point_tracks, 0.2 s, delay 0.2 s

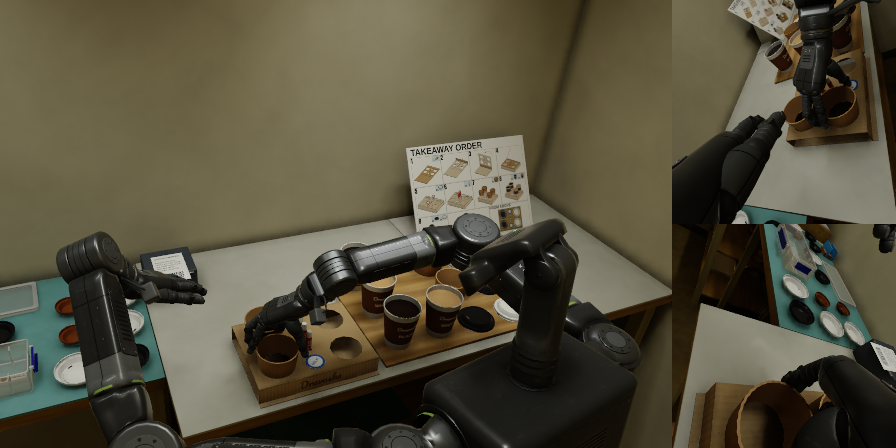R -120 256 1206, -7 85 51, -99 -11 6, 96, tips 15 -9 124, 24 102 126, 6 103 126, -10 39 65, -21 39 59. L -310 182 1041, -7 85 52, -53 41 -75, 30, tips 56 -104 75, 26 -143 96, 4 -153 102, -18 -145 97, -40 -123 85. Base. Camera 933, 7 -85 -51
0: (277.7, 301.9, 1.145)
1: (304.6, 351.3, 1.203)
2: (248.9, 344.3, 1.210)
3: (0.015, -0.009, 0.124)
4: (0.024, 0.102, 0.126)
5: (0.006, 0.103, 0.126)
6: (-0.010, 0.039, 0.065)
7: (-0.021, 0.039, 0.059)
10: (154.4, 270.8, 0.980)
11: (149.8, 333.5, 1.023)
12: (170.8, 318.4, 1.060)
13: (0.056, -0.104, 0.075)
14: (0.026, -0.143, 0.096)
15: (0.004, -0.153, 0.102)
16: (-0.018, -0.145, 0.097)
17: (-0.040, -0.123, 0.085)
base: (0.000, 0.000, 0.000)

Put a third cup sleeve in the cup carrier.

0: (287.2, 278.9, 1.130)
1: (313.8, 330.0, 1.189)
2: (257.5, 323.0, 1.195)
3: (0.015, -0.011, 0.124)
4: (0.024, 0.105, 0.125)
5: (0.006, 0.105, 0.126)
6: (-0.010, 0.040, 0.066)
10: (154.6, 270.8, 0.980)
11: (150.0, 333.3, 1.023)
12: (170.7, 318.4, 1.060)
13: (0.055, -0.104, 0.075)
